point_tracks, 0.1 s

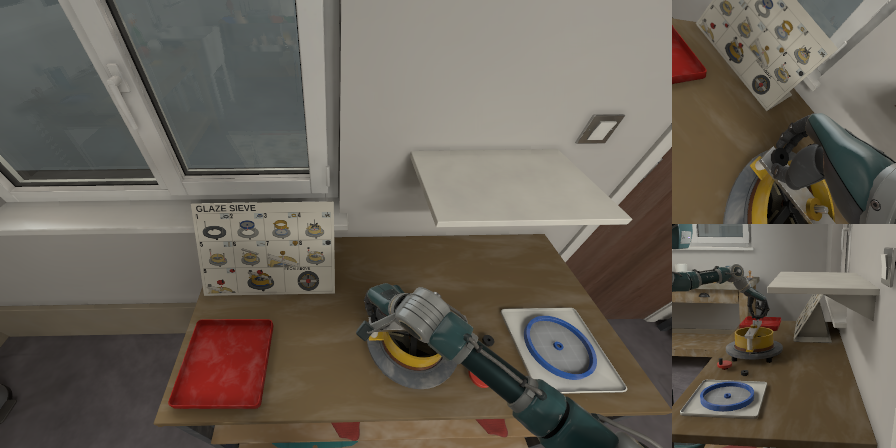R 101 231 706, 0 71 71, -35 -66 66, 23, tips 15 28 124, 23 66 125, 6 66 126, -10 41 57, -22 41 52. Base. Camera 821, 0 -71 -71
0: (381.6, 290.5, 0.622)
1: (380.0, 324.8, 0.692)
2: (372.2, 309.6, 0.721)
3: (0.015, 0.028, 0.124)
4: (0.023, 0.066, 0.125)
5: (0.006, 0.066, 0.126)
6: (-0.010, 0.041, 0.057)
7: (-0.022, 0.041, 0.052)
base: (0.000, 0.000, 0.000)

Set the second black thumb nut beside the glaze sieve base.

0: (381.8, 286.0, 0.613)
1: (378.7, 318.5, 0.688)
2: (373.5, 308.4, 0.707)
3: (0.016, 0.040, 0.122)
4: (0.023, 0.061, 0.124)
5: (0.006, 0.059, 0.123)
7: (-0.022, 0.042, 0.050)
